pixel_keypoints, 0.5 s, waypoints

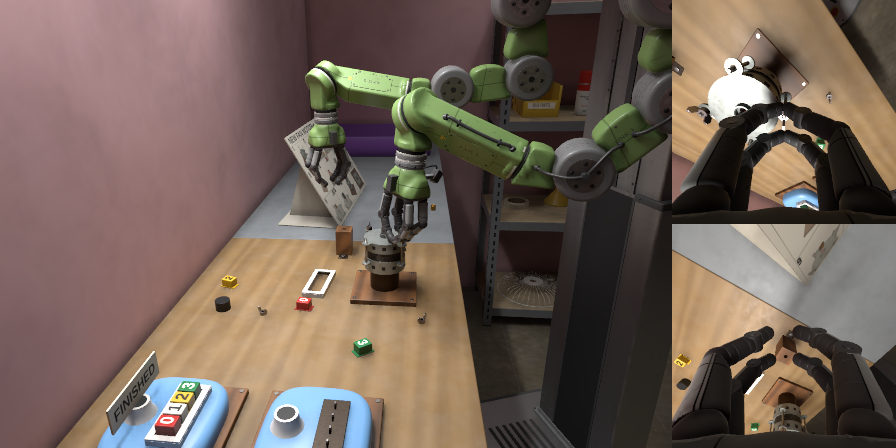R -19 -118 1339, 4 93 37, 92 -18 34, 20, tips 18 -18 146, 18 18 147, -18 18 146, -18 -18 146. L 130 26 1039, -9 93 36, 56 35 -75, 0, tips 19 4 144, 18 -6 146, -18 -3 144, -18 5 144. Base. Camera 563, -4 -93 -37

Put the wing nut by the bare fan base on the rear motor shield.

R490365500484434499500430501t500500500i500500500m500500500r500500500 L566436493559518506564513505t500463469i500553440m500549445r500450447 B500500500
